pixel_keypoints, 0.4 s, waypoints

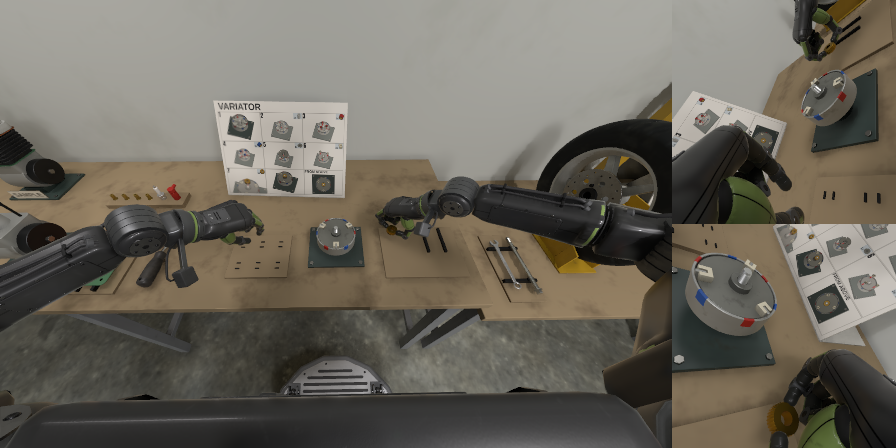R 159 20 644, 0 62 79, -75 -52 40, 14, tips 17 26 107, 18 65 108, 6 44 69, -10 40 61, -21 40 55. L -202 29 543, 8 35 93, -80 59 -16, 8, tips 15 -31 124, 15 -63 125, 6 -44 74, -10 -40 66, -21 -39 60. Base. Head -1 51. Camera 1353, 0 -62 -78

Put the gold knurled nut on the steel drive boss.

R540444408536497427529492416t501508497i502490496m500500496r500500496l500501497 L390487502409523499422510502t500500500i500499501m500500500r500500500l500500500 B500500500 E502499
